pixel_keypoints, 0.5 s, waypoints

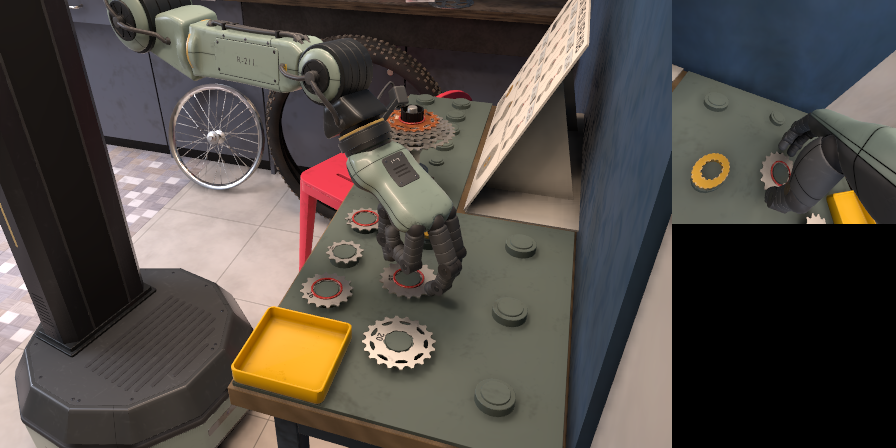R 101 52 787, 3 82 57, 65 42 -64, 62, tips 19 15 148, 31 97 150, 8 97 150, -14 48 80. Camera 530, -3 -82 -57

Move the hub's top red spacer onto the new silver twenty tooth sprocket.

R583389464556497466602538468t500501500i500500500m500500500r500500500
